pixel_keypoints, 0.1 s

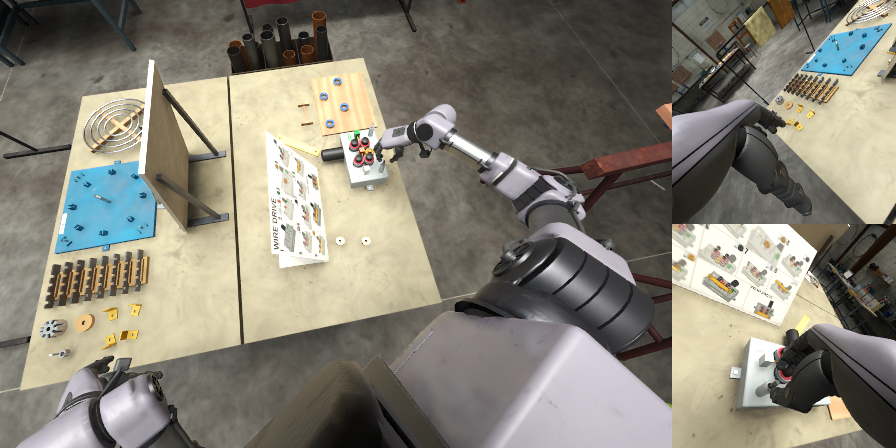R 183 -237 813, 0 32 95, -97 -25 8, 25, tips 15 27 124, 22 67 126, 5 67 125, -11 40 66, -27 37 60. L -441 314 480, 0 32 95, 99 16 -6, 96, tips 15 12 123, 26 -105 124, 5 -106 125, -16 -106 122, -40 -102 103. Base. Camera 842, 0 -32 -95

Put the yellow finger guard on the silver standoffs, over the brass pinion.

R557367500554403500545399499t500499500i501501500m500500500r500500500l500500500 L231750501320725501270709501 B501491512
